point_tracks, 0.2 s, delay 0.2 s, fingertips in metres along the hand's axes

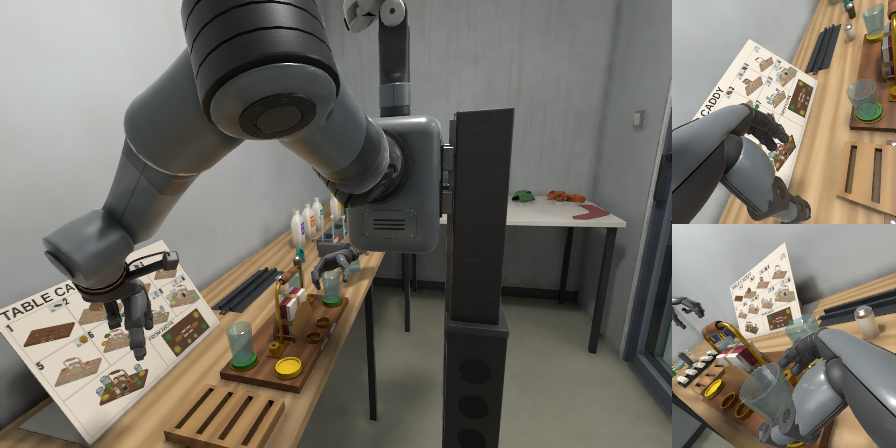R -16 173 1060, -2 61 -79, -100 6 7, 70, tips 17 3 124, 27 90 125, 6 90 124, -16 90 121. L -331 190 572, 7 96 27, 46 21 -86, 72, tips 17 -2 123, 28 -90 125, 6 -91 124, -13 -40 66. Base. Camera 545, -6 -96 -27
0: (331.3, 252.2, 1.155)
1: (344.4, 277.5, 1.057)
2: (315.8, 278.8, 1.063)
3 thumb: (0.017, 0.003, 0.124)
4 index: (0.027, 0.090, 0.125)
5 middle: (0.006, 0.090, 0.124)
6 ring: (-0.016, 0.090, 0.121)
10: (122.7, 269.7, 0.540)
11: (138.6, 349.4, 0.532)
12: (140.4, 322.4, 0.611)
13 thumb: (0.017, -0.002, 0.123)
14 index: (0.028, -0.090, 0.125)
15 middle: (0.006, -0.091, 0.124)
16 ring: (-0.013, -0.040, 0.066)
base: (0.000, 0.000, 0.000)

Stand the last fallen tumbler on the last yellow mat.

0: (332.5, 239.9, 1.190)
1: (345.6, 263.2, 1.092)
2: (318.0, 265.3, 1.100)
4 index: (0.028, 0.090, 0.125)
10: (122.7, 269.6, 0.540)
11: (138.5, 349.4, 0.532)
12: (140.4, 322.4, 0.612)
14 index: (0.028, -0.091, 0.125)
15 middle: (0.006, -0.092, 0.124)
16 ring: (-0.013, -0.040, 0.067)
